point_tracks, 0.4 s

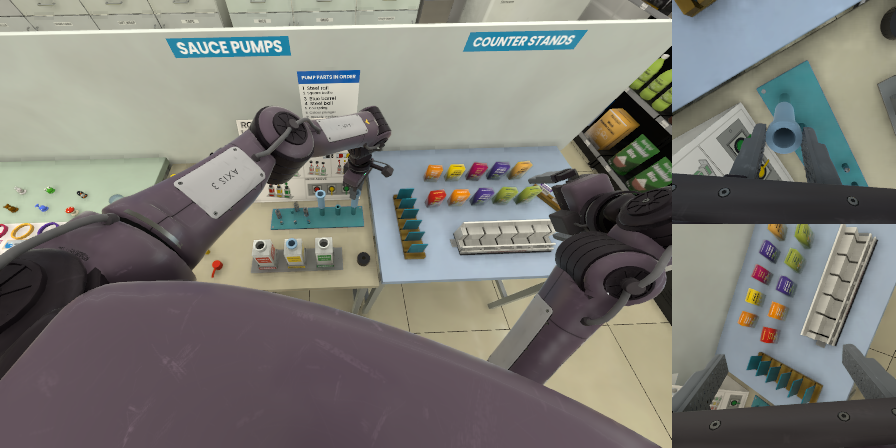R 411 -31 466, 20 -15 97, 44 90 5, 110. L 68 -110 825, 0 50 87, -53 74 -42, 33. Base. Camera 1581, 0 -50 -87
0: (603.7, 213.7, 0.350)
1: (535.5, 176.1, 0.463)
2: (562.6, 237.0, 0.469)
10: (358.1, 165.8, 0.721)
11: (351.2, 196.0, 0.814)
12: (358.9, 185.4, 0.836)
base: (0.000, 0.000, 0.000)

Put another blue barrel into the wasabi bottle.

0: (603.7, 213.6, 0.350)
1: (535.4, 176.1, 0.463)
2: (562.7, 236.9, 0.469)
10: (359.1, 154.5, 0.679)
11: (352.2, 187.1, 0.773)
12: (359.5, 177.2, 0.793)
